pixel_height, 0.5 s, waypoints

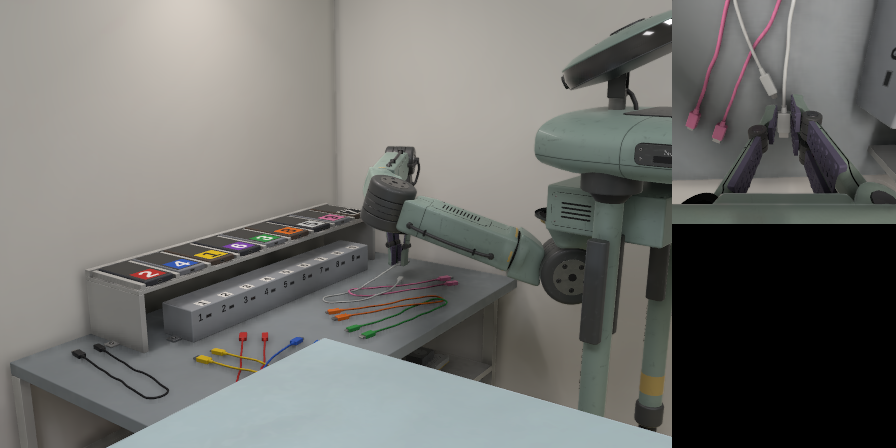R 151 518 1777, 0 100 0, -76 0 65, 15. Base. Camera 570, 0 23 97, 100 2 0

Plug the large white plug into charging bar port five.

R383252077500459500485 B500500500
